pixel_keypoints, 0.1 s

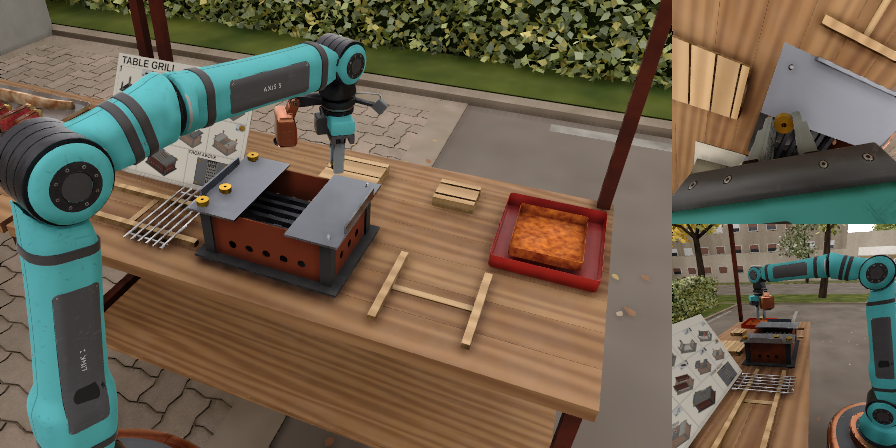R 2 -127 1220, -1 81 59, 20 58 -79, 25. Base. Camera 796, 0 -81 -59

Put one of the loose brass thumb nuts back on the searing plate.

R530337495525412486530419503 B500500500
